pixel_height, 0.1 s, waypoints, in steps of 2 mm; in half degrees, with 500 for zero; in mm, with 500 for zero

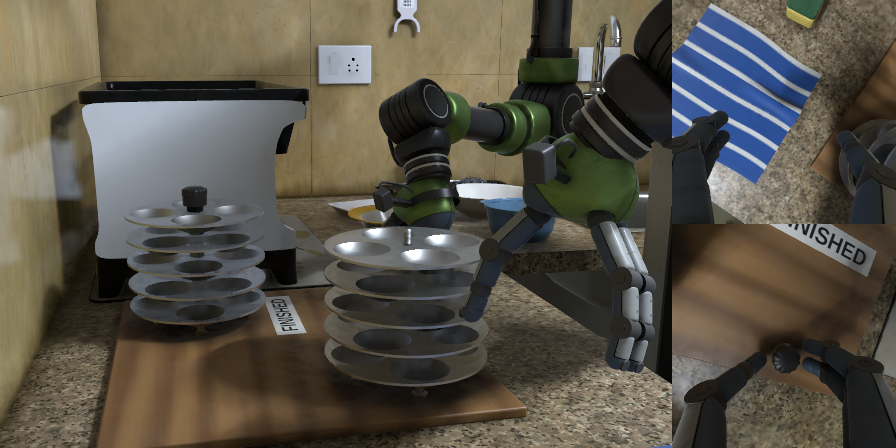R 83 297 957, -29 96 1, -60 -19 78, 38, tips 0 -28 145, 12 28 147, -12 27 147. L 163 203 551, -25 94 -23, -66 1 75, 120, tips 0 69 145, 12 -68 147, -12 -68 147. Camera 1188, 0 22 98, 100 0 0

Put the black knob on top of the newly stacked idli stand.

R397288443499500500495t500502500i500498500m500498500 L543323493500501500501t500500500i500500500m500500500
